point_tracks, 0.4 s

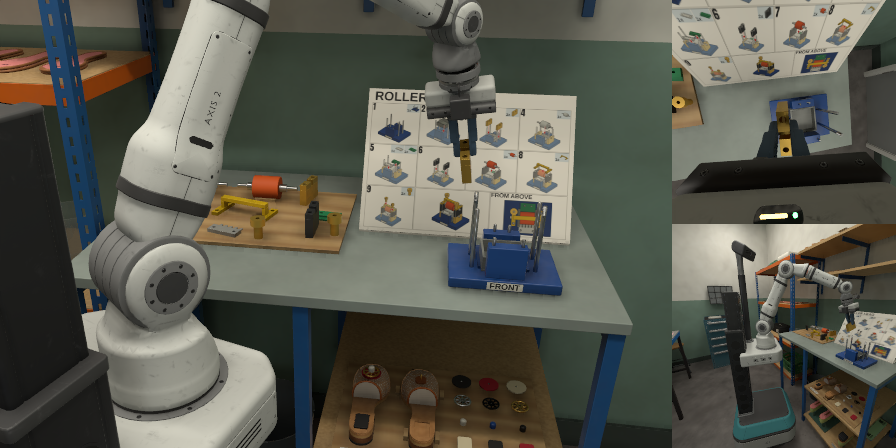R 223 -132 1085, 19 80 57, 97 -6 -24, 16. Base. Camera 547, 1 -91 -41
0: (458.2, 82.8, 1.016)
1: (453.4, 147.9, 1.089)
2: (474.4, 145.9, 1.081)
base: (0.000, 0.000, 0.000)

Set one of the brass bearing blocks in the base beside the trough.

0: (526.8, 83.5, 0.999)
1: (514.8, 153.7, 1.057)
2: (527.3, 153.7, 1.054)
